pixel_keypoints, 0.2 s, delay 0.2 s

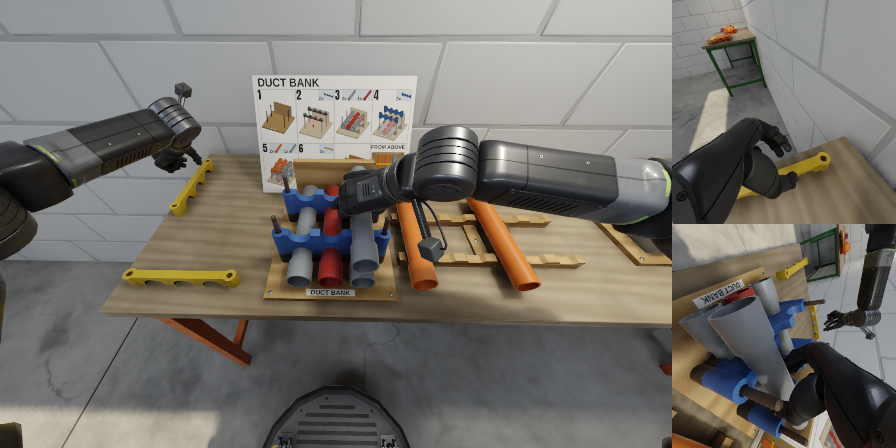R 53 -31 475, 12 8 99, -99 8 11, 36, tips 16 21 124, 23 72 126, 6 72 125, -10 43 56, -22 42 51. L -423 -181 648, 3 21 98, 100 2 -3, 30, tips 15 -24 124, 24 -69 126, 6 -69 126, -10 -40 66, -21 -39 60. Base. Head 1 39. Camera 448, 0 -65 -76

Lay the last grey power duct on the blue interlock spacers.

R529437440543458455513462456t499496500i500505500m500505500r500500500l501500500 L321369502364406501345405502t500501501i499499500m500499500r500500500l500500500 B500500500 E499499
